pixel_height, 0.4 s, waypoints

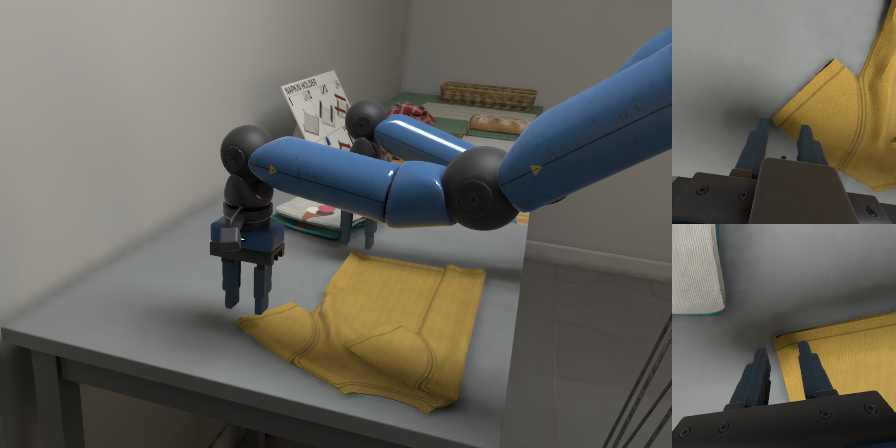R 67 439 1124, 0 100 0, 95 0 -31, 35. L -105 439 851, 0 100 0, 95 0 -31, 36. Base. Camera 480, 2 34 94, 100 -6 0

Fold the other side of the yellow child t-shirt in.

R356251016 L249316015 B500500500
